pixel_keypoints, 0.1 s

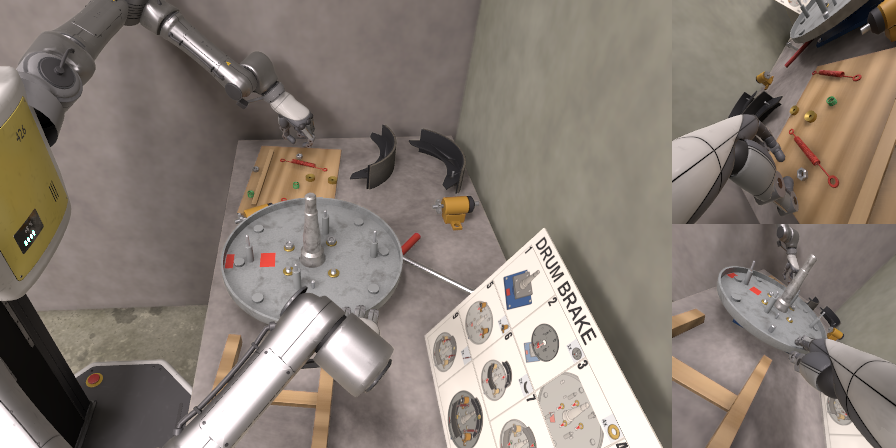R 20 242 830, 0 75 66, 12 -66 75, 39, tips 31 105 101, 29 155 105, 5 166 110, -19 156 105. L -104 -226 1415, 10 63 77, -87 -33 38, 12, tips 16 -31 122, 18 -71 123, 7 -47 80, -11 -43 71. Base. Camera 804, 0 -76 -65

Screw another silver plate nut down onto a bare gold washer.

R513650502509738503513697499t500500500i500500500m500497503r500500501 L457336505460384504466387506t500500500i500501500m500500500r500500500 B500500500
